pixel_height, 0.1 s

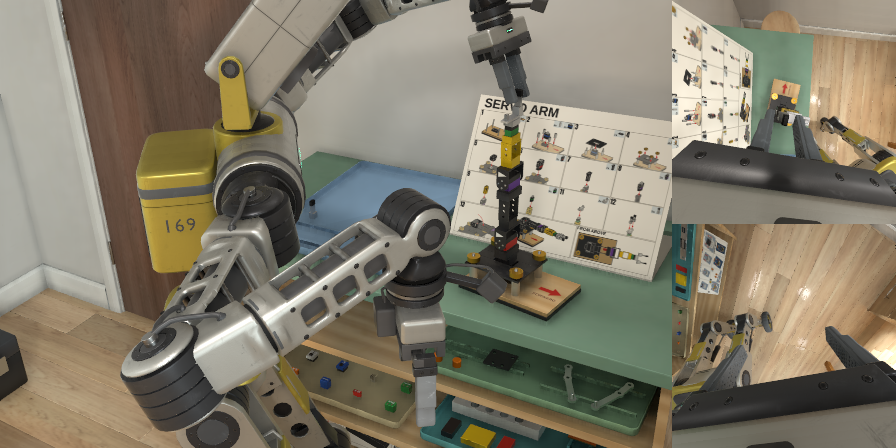R 58 627 792, 0 100 0, 9 0 -100, 110. L 282 499 1401, 28 93 -25, -67 0 -74, 27. Base. Camera 876, -3 46 89, 100 6 0

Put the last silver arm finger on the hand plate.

R415380249 L514074410502500502500 B500500500
